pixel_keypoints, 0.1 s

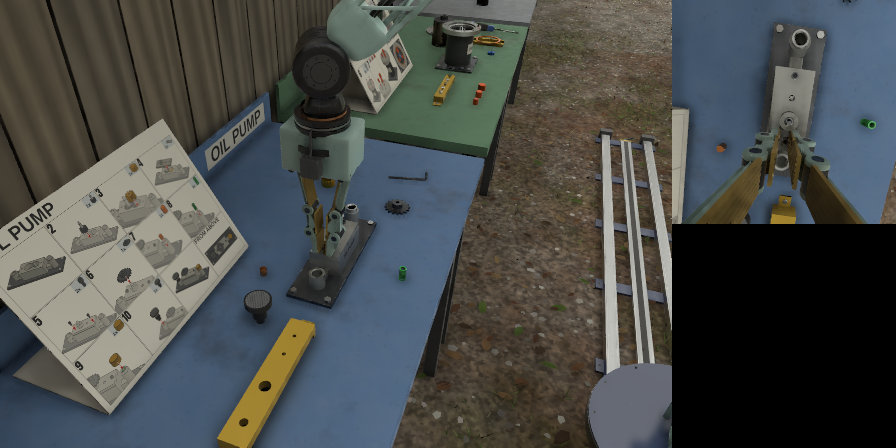R -21 30 992, 0 80 60, 93 21 -29, 13. Camera 700, -1 -80 -60

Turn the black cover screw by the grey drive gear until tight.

R482447490477526490490531492
